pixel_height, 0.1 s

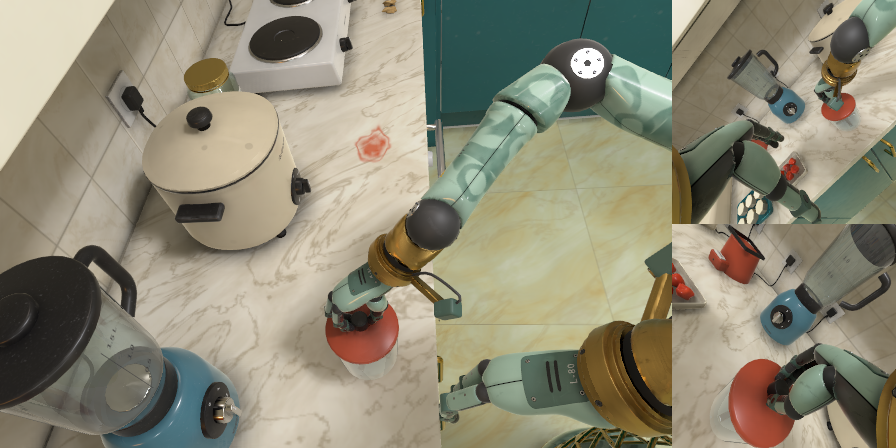R -71 582 267, -4 100 -1, -99 -4 -12, 17, tips 12 25 104, 17 55 105, 3 55 105. L 75 425 108, 0 100 0, 100 0 -8, 81, tips 13 10 103, 18 -89 104, 3 -89 105. Camera 702, -14 79 59, 98 18 0

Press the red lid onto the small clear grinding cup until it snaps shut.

R360318125500500500485t502513496i499490497m500496499 L515404278500500500500
